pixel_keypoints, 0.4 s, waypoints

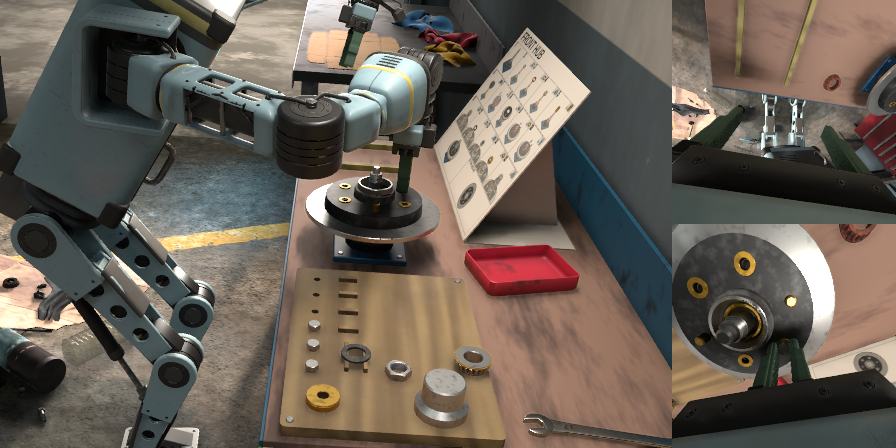R 122 -74 1407, -8 89 45, 18 -43 88, 16. L 24 -360 1721, -30 94 16, 8 19 -98, 110. Base. Camera 654, 7 -89 -45

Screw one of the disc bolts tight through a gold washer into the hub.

R575343499564439505569435494 L526177500 B500500500
